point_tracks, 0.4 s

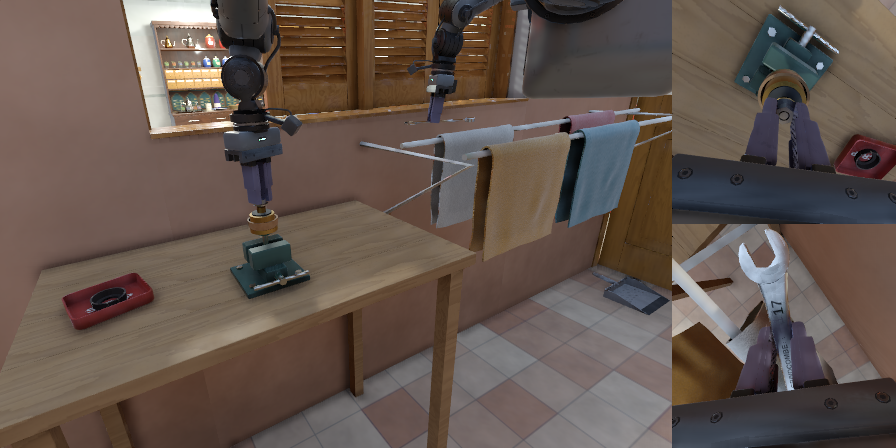R 298 -322 1105, -9 93 36, -4 -36 93, 18. L -145 -54 690, 4 93 36, -61 31 -73, 16. Base. Camera 370, -4 -93 -36
0: (440.4, 75.2, 1.062)
1: (434.5, 118.0, 1.087)
2: (430.9, 116.9, 1.123)
10: (251.1, 130.3, 0.647)
11: (251.7, 197.2, 0.677)
12: (266.1, 192.4, 0.703)
base: (0.000, 0.000, 0.000)

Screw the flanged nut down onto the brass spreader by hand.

0: (440.4, 75.0, 1.063)
1: (434.0, 117.6, 1.093)
2: (431.3, 116.8, 1.118)
10: (251.7, 130.1, 0.648)
11: (252.0, 194.7, 0.691)
12: (267.1, 194.2, 0.690)
